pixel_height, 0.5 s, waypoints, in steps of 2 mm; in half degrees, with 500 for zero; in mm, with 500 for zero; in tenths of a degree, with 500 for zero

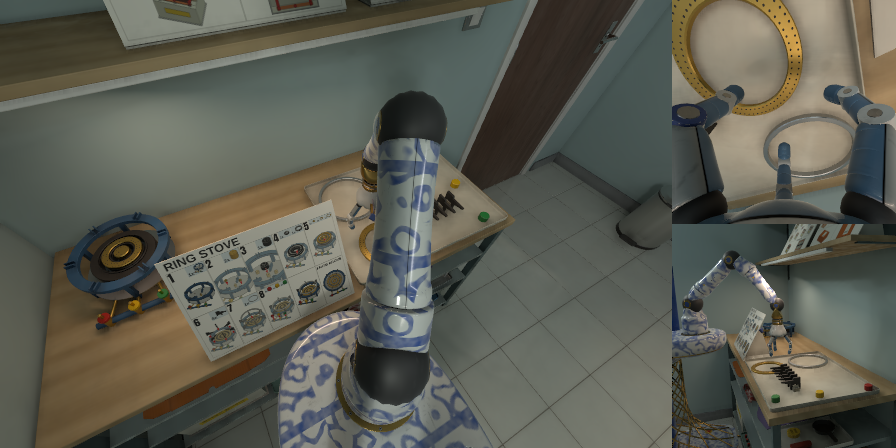R 103 719 582, 0 100 0, -85 0 52, 99, tips 0 -57 147, 50 29 147, -49 29 147. Base. Camera 1600, 0 79 61, 100 0 0

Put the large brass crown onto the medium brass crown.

R386232429500500499501t500500500i500501500m500500500 B500500500
